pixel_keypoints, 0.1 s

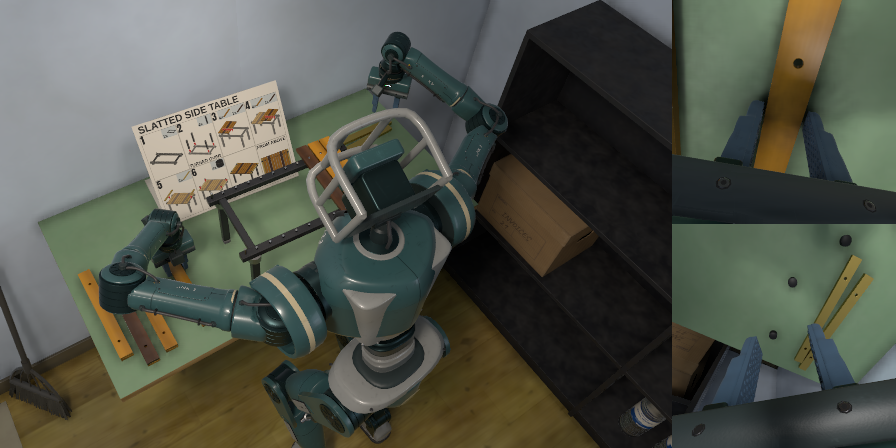R 134 -317 1653, -7 58 81, -96 -25 10, 42. L -430 118 1608, -7 59 81, 83 -42 38, 37. Base. Camera 1416, 7 -58 -81

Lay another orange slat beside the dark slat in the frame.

L334526500344561496337566504 B500500500
